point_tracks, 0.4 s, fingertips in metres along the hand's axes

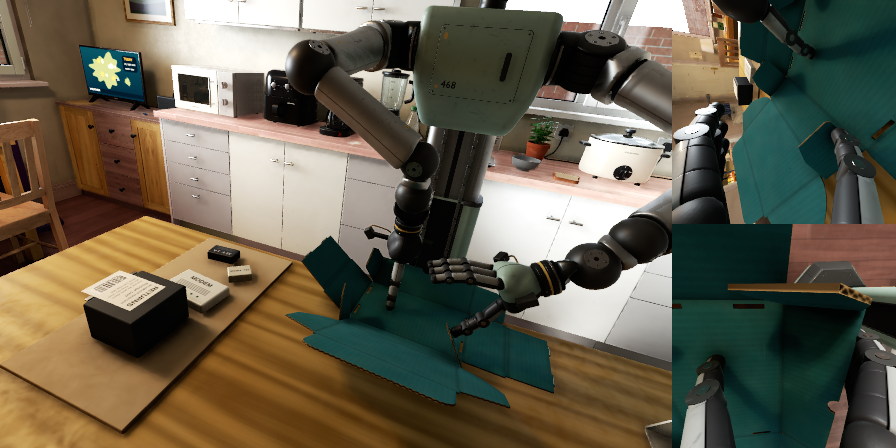R 148 140 835, -5 86 52, 34 -47 82, 126, tips 0 -79 143, 23 77 145, 0 76 145, -23 75 146. L 210 145 637, -91 32 27, 41 85 34, 123, tips 0 67 148, 23 -74 147, 0 -73 147, -23 -74 147. Base. Camera 1313, 9 -90 -43
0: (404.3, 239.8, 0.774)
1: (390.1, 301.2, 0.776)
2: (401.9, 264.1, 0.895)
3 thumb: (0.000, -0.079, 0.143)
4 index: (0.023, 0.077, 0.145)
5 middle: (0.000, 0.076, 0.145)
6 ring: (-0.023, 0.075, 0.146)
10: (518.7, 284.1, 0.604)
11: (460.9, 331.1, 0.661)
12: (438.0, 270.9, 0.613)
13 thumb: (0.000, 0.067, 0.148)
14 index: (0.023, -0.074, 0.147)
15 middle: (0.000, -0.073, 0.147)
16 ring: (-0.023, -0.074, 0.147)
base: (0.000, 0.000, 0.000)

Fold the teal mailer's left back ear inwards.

0: (403.9, 242.0, 0.775)
1: (390.6, 302.4, 0.783)
2: (401.6, 264.8, 0.897)
3 thumb: (0.000, -0.071, 0.147)
4 index: (0.023, 0.074, 0.146)
5 middle: (0.000, 0.074, 0.146)
6 ring: (-0.023, 0.074, 0.146)
10: (539.1, 278.0, 0.600)
11: (482.4, 328.4, 0.658)
12: (456.3, 267.6, 0.611)
13 thumb: (0.000, 0.073, 0.146)
15 middle: (0.000, -0.074, 0.147)
base: (0.000, 0.000, 0.001)
